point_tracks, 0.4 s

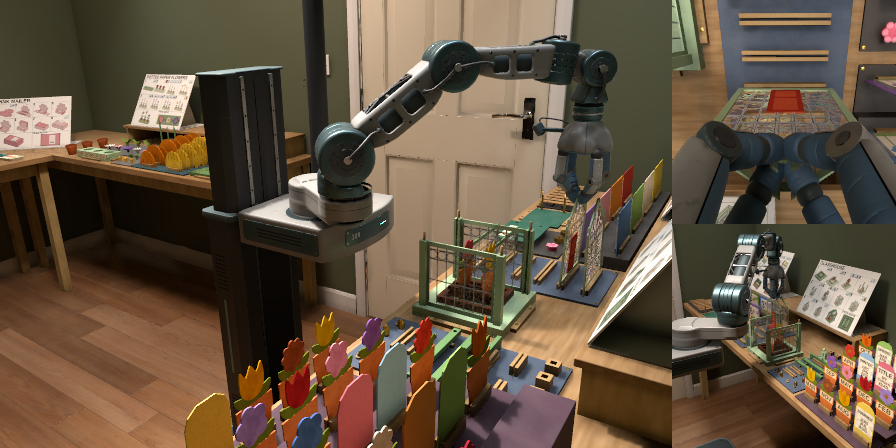R 518 -62 1205, 4 95 32, 99 -9 12, 3, tips 0 -11 156, 11 0 156, 0 11 156, -11 0 157. Base. Camera 552, -4 -95 -32
0: (584.4, 137.6, 1.167)
1: (573.9, 194.2, 1.204)
2: (583.9, 193.4, 1.206)
3: (0.000, -0.011, 0.156)
4: (0.011, 0.000, 0.156)
5: (0.000, 0.011, 0.156)
6: (-0.011, 0.000, 0.157)
base: (0.000, 0.000, 0.000)

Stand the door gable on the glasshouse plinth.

0: (586.8, 96.2, 1.141)
1: (576.5, 155.3, 1.178)
2: (585.5, 154.7, 1.180)
3: (0.000, 0.013, 0.140)
4: (-0.024, 0.000, 0.128)
5: (0.000, -0.023, 0.129)
6: (0.026, 0.000, 0.127)
